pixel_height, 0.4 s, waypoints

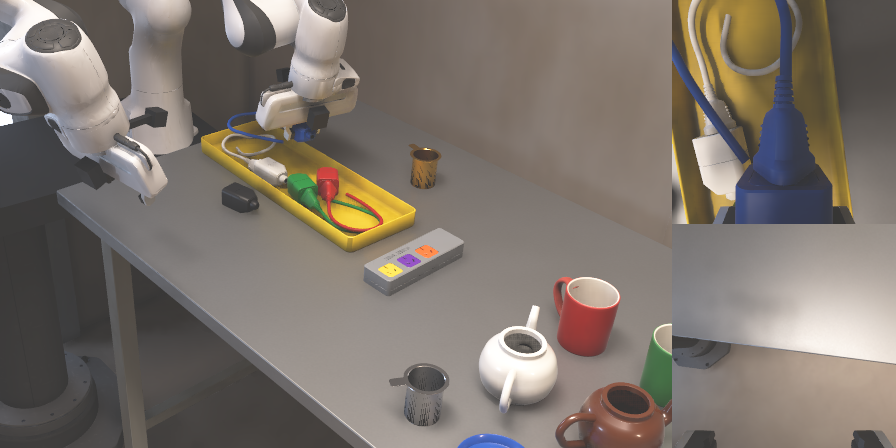R -292 677 1182, 21 94 27, 76 2 -64, 80. L -33 754 1556, -14 96 23, 85 0 53, 42. Camera 861, 2 53 85, 100 -4 0

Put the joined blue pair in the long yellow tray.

R125185183500500499500 L303154047500508500490
